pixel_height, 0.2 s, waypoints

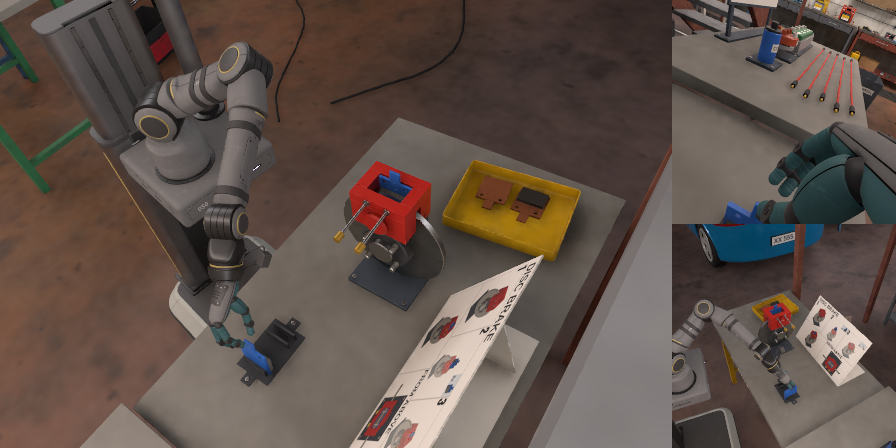R -274 867 452, 33 91 -26, -62 0 -79, 15, tips 13 26 104, 18 53 105, 3 53 106. Base. Camera 993, -9 77 63, 99 12 0

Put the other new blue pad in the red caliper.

R247339109500500500499t500500500i500499500m500500500 B500501500
